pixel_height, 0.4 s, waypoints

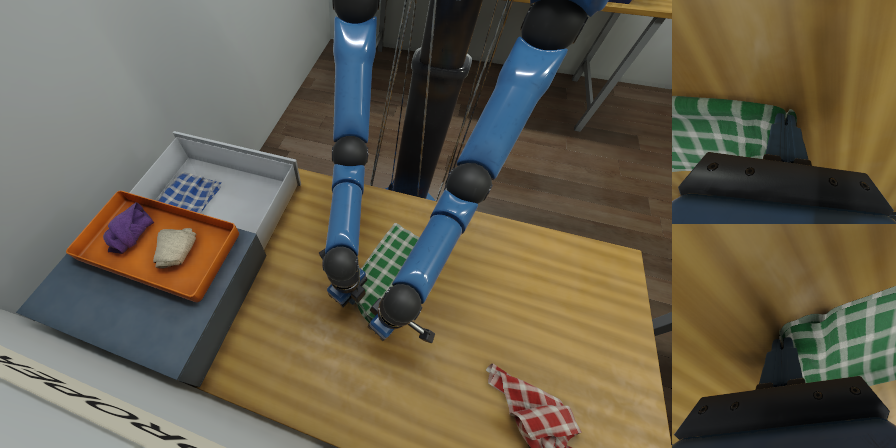R 8 869 315, 11 99 2, 68 -9 73, 3. L 85 868 238, -9 99 8, -68 -1 -73, 2. Base. Camera 885, -3 84 54, 100 4 0

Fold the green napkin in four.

R354288045495499502501 L385316046497499504501 B500500500
